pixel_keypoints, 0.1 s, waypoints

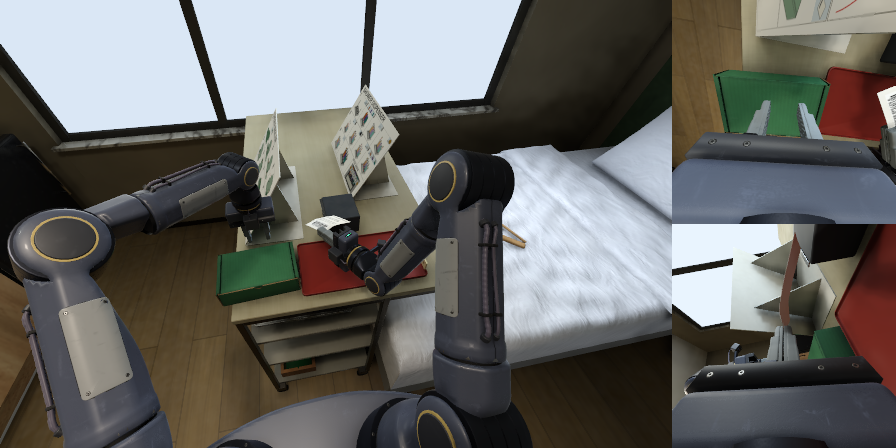R -38 23 782, -66 -45 60, 3 78 63, 0. L -213 33 768, -1 65 76, 97 -18 16, 38. Base. Head -12 47. Camera 727, 0 -68 -73

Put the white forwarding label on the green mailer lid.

R516547495480513479482525486 L412470500 B500500500 E497501
